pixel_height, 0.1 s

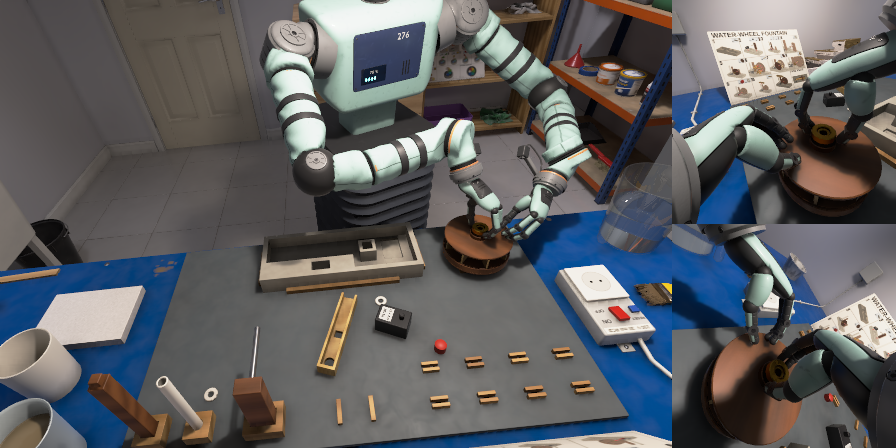R 274 546 591, 0 100 0, 55 0 -83, 32, tips 13 18 105, 18 63 105, 3 62 105. L 330 554 589, -67 74 -1, 6 6 100, 16, tips 13 -25 105, 18 -54 106, 4 -54 105. Base. Camera 650, -5 66 75, 100 7 0

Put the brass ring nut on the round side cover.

R479226104501450500504t500497500i500502500m500501500 L504229091501500500502t500500499i500500499m499495503 B500500500
